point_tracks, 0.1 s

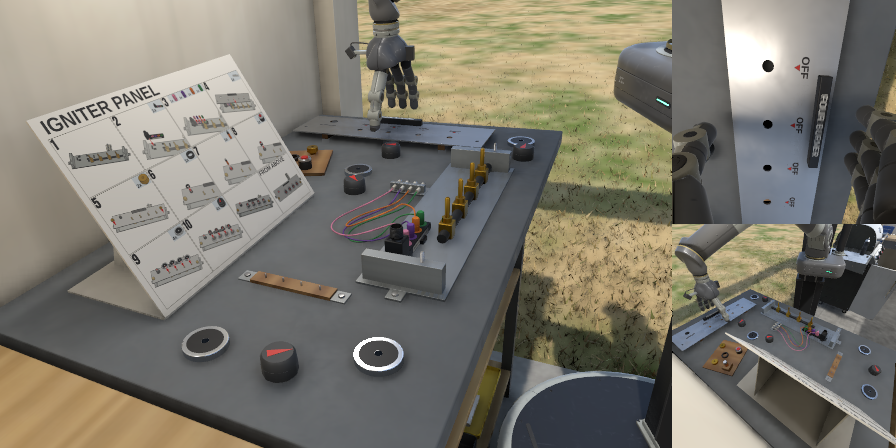R 130 -274 1305, 9 88 48, 47 -46 76, 150, tips 0 -87 176, 30 86 178, 0 86 178, -30 85 178. Base. Camera 428, -8 -89 -46
0: (386.5, 58.8, 1.248)
1: (374.2, 120.5, 1.240)
2: (401.8, 99.4, 1.369)
3: (0.000, -0.087, 0.176)
4: (0.030, 0.086, 0.178)
5: (0.000, 0.086, 0.178)
6: (-0.030, 0.085, 0.178)
base: (0.000, 0.000, 0.000)

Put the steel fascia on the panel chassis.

0: (386.6, 59.8, 1.248)
1: (374.2, 121.5, 1.241)
2: (401.7, 100.4, 1.370)
3: (0.000, -0.088, 0.176)
5: (0.000, 0.085, 0.178)
6: (-0.030, 0.086, 0.178)
